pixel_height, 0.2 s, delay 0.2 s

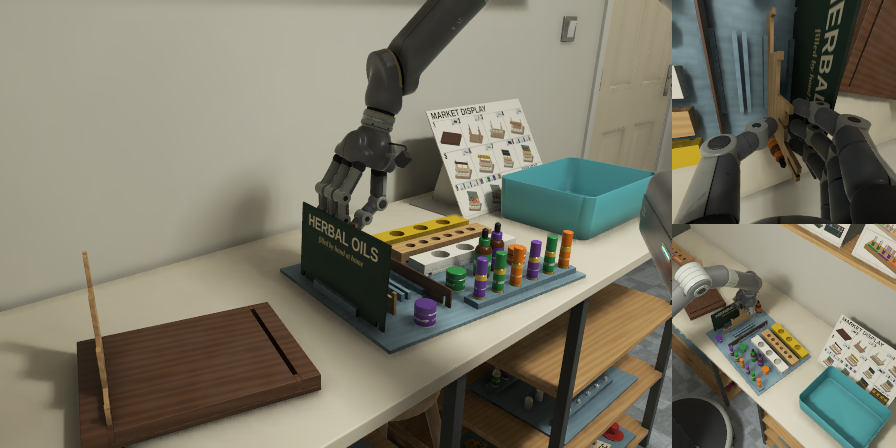R 23 341 957, -28 94 -18, -79 -33 -52, 16, tips 0 -21 176, 30 18 178, 0 18 178, -30 18 178. Base. Camera 475, 0 34 94, 100 0 0

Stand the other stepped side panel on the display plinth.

R347223127500500500501t500500500i500500500m500499500r500499500 B500500500
